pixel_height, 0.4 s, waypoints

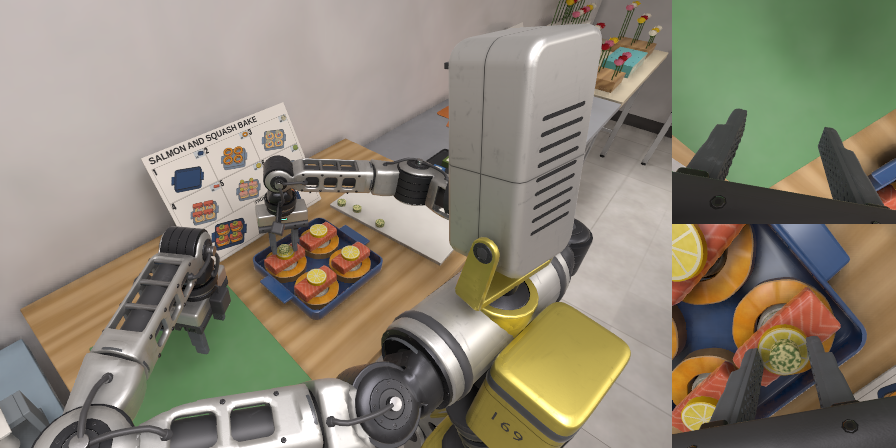R -106 680 697, 0 100 0, -97 0 -25, 38. L -211 633 429, 0 100 0, 18 0 98, 62. Base. Camera 755, 2 65 76, 100 -3 0

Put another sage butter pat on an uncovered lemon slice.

R285239093500501500500 L210329122500500500500 B500500500
